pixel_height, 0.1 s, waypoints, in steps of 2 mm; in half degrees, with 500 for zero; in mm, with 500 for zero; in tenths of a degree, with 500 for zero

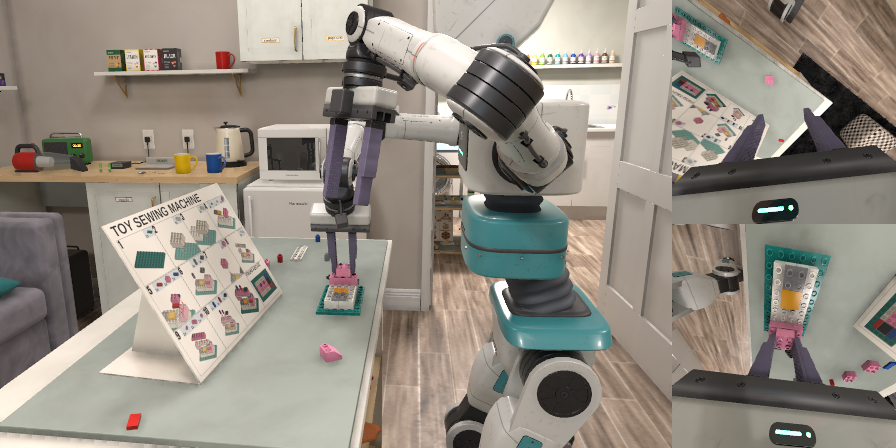R 12 401 1217, 4 92 40, -99 -1 12, 31. L 13 162 859, -16 98 -11, 58 0 -82, 73. Base. Camera 1303, 0 24 97, 100 2 0

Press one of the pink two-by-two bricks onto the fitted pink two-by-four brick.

R343267448499498499469 L344193570
